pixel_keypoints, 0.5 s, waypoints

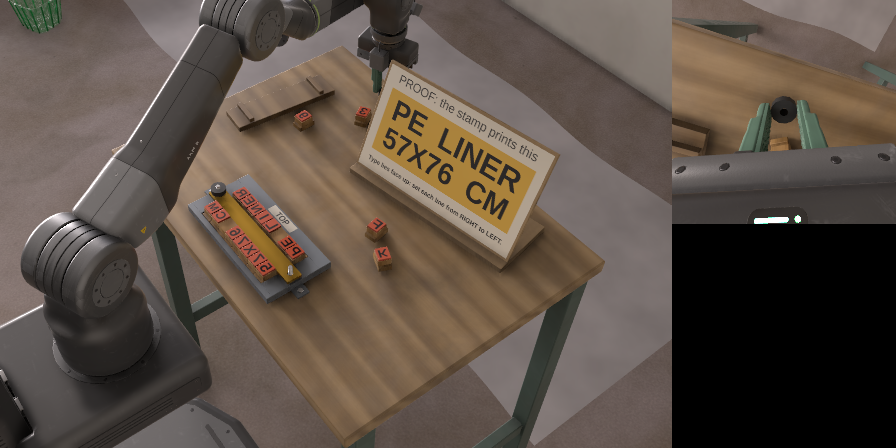R 100 -273 1671, 0 66 75, 85 39 -35, 27. Base. Camera 1114, 0 -66 -75

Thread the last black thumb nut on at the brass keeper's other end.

R523215436512294434532293444 B500500500
